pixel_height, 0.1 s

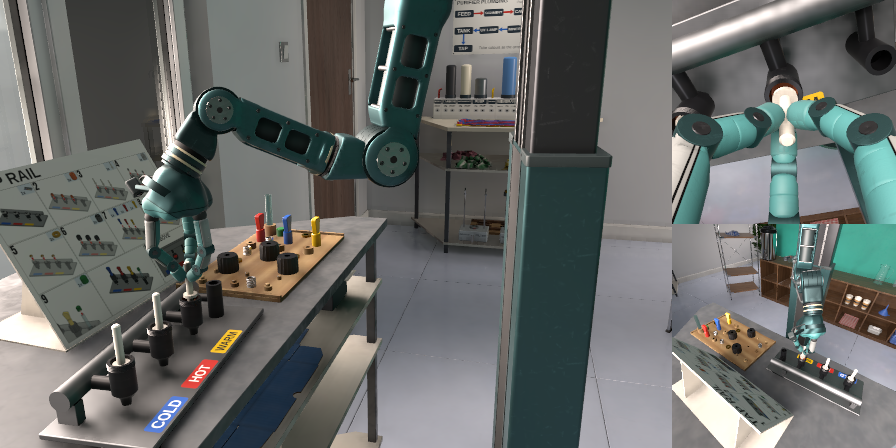R -234 313 820, 0 100 3, 87 -2 49, 4, tips 0 -9 152, 10 6 152, -10 6 152. Base. Camera 439, -1 29 96, 100 3 0

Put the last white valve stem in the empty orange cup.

R186269125500500500496t500512494i483492489m516492490
